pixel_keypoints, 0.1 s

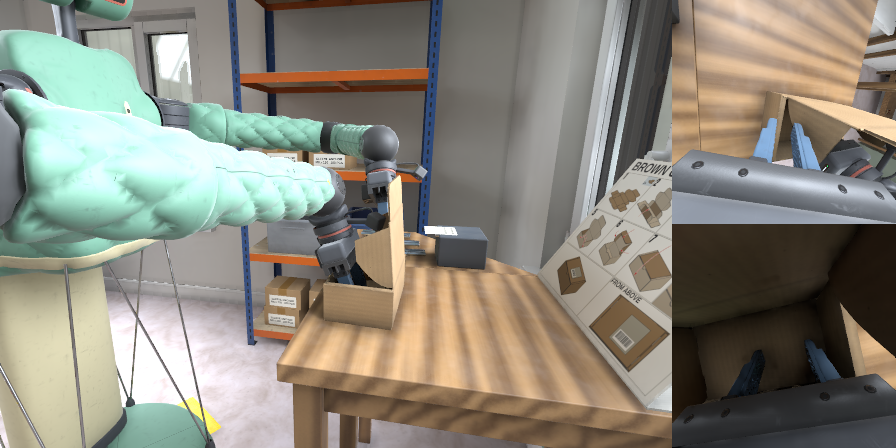R 43 137 668, 34 93 13, -27 23 -93, 56. L 107 21 775, 5 96 -27, -29 -25 -93, 22. Base. Camera 1110, 1 -97 -24

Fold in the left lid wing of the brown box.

R500525501528602504518630497 L535438476547513468551519477 B500500500
